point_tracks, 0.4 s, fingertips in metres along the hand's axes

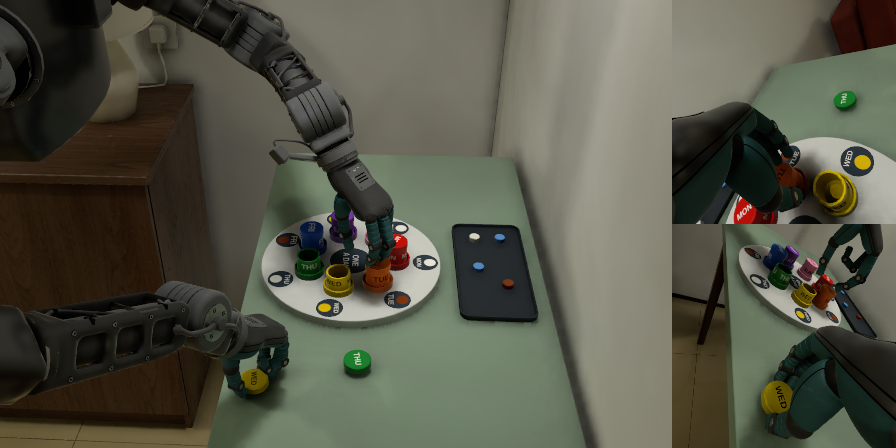R -113 213 1062, 1 82 57, 62 -45 64, 35, tips 15 20 125, 24 70 126, 6 70 125, -10 40 66. L 39 40 1186, 2 82 57, -72 -38 58, 35, tips 15 -22 125, 24 -72 125, 7 -71 125, -10 -40 66. Base. Camera 799, -1 -82 -57
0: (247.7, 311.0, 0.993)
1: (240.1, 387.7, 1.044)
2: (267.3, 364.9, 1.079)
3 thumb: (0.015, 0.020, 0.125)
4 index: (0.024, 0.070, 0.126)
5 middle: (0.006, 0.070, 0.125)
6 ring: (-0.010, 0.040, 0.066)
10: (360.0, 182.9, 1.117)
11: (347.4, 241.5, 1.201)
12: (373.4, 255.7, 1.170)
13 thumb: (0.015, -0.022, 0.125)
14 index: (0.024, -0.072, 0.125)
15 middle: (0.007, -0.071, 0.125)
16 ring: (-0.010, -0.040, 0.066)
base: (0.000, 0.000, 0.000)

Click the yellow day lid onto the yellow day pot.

0: (246.5, 301.2, 0.984)
1: (242.9, 375.7, 1.040)
2: (262.4, 359.6, 1.065)
3 thumb: (0.015, 0.028, 0.123)
4 index: (0.023, 0.067, 0.125)
5 middle: (0.006, 0.069, 0.125)
6 ring: (-0.010, 0.040, 0.063)
10: (369.8, 185.7, 1.122)
11: (356.5, 243.9, 1.207)
12: (382.6, 258.1, 1.175)
15 middle: (0.007, -0.072, 0.125)
